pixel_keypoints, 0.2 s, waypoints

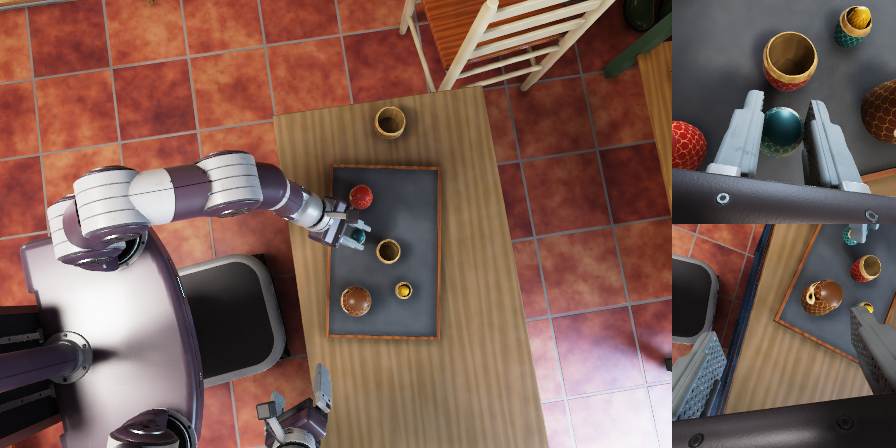R -64 291 1090, 1 -48 88, 78 -55 -31, 94. L 51 27 1324, 63 32 70, -36 93 -10, 32. Base. Camera 1416, 1 -11 -99

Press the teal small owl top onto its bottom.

R459820500440763500488718500 L521522482546567483552555480 B500500500
